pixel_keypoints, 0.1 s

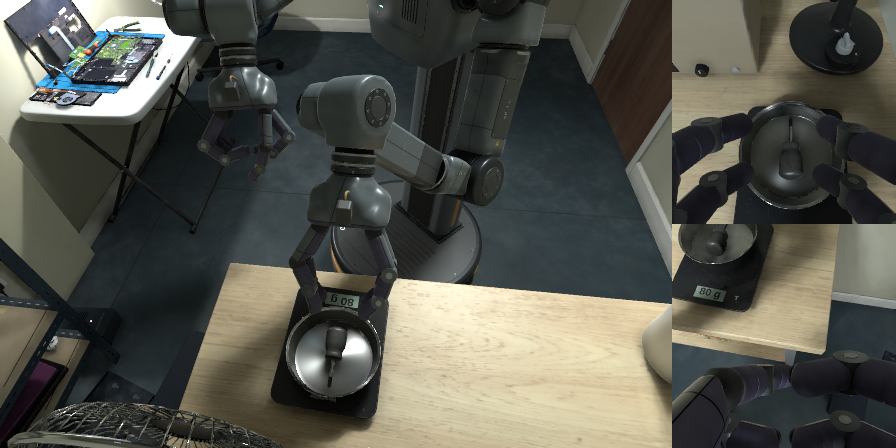R -148 -90 765, 6 95 30, -100 7 -1, 0, tips 0 0 176, 22 14 130, -22 14 130, -22 -13 130. L 9 107 611, -8 98 19, -99 -10 13, 49, tips 22 34 176, 22 -34 176, -22 -34 176, -22 34 176. Camera 1586, -3 -64 -77

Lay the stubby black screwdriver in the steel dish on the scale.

R408319500t500499501i500500500m500500500r500500500 L543466476512588477558596478t500500500i500500500m500499501r500500500
